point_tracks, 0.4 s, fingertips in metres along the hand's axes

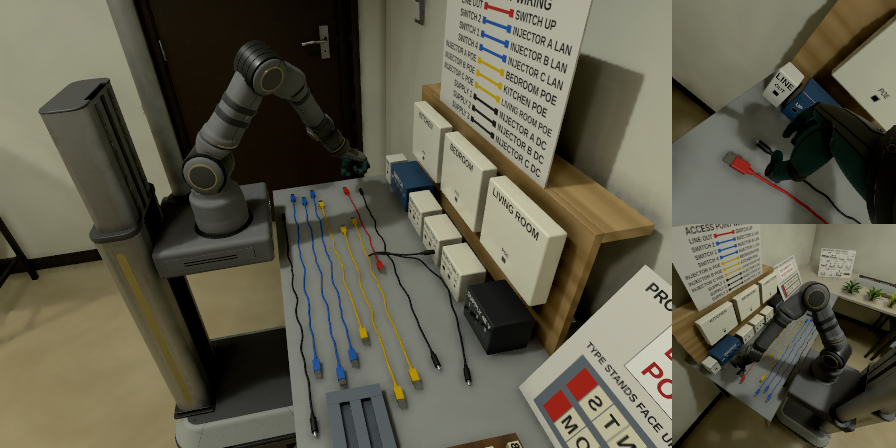R 60 -151 1310, 1 75 66, 98 -13 12, 14, tips 14 19 91, 14 55 91, 5 37 63. Base. Camera 1455, -7 -81 -58
0: (355.0, 141.2, 1.230)
1: (349.0, 175.4, 1.308)
2: (359.6, 174.1, 1.312)
3 thumb: (0.014, 0.019, 0.091)
4 index: (0.014, 0.055, 0.091)
5 middle: (0.005, 0.037, 0.063)
base: (0.000, 0.000, 0.000)

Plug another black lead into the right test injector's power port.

0: (360.1, 142.6, 1.226)
1: (356.8, 175.8, 1.308)
2: (363.3, 174.9, 1.310)
3 thumb: (0.015, 0.031, 0.087)
4 index: (0.017, 0.044, 0.087)
5 middle: (0.005, 0.036, 0.061)
